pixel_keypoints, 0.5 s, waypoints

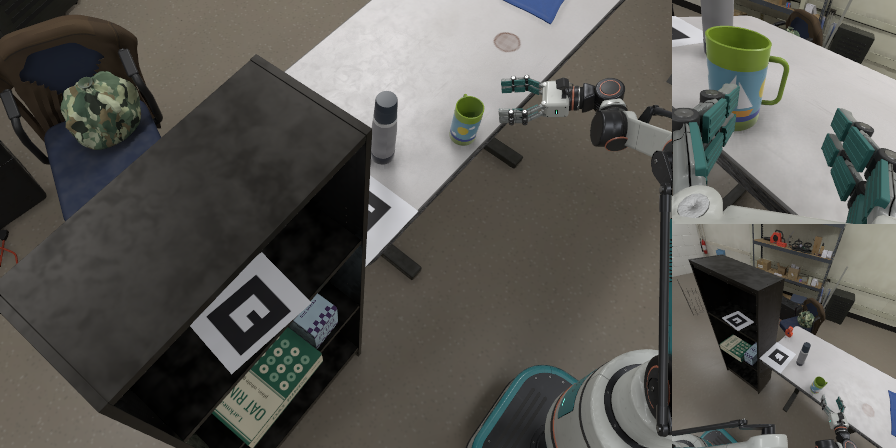R 454 -330 1584, -94 -3 33, 19 -88 44, 90. Camera 2138, -2 -46 -89

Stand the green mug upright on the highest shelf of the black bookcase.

R698294513654318520652299502
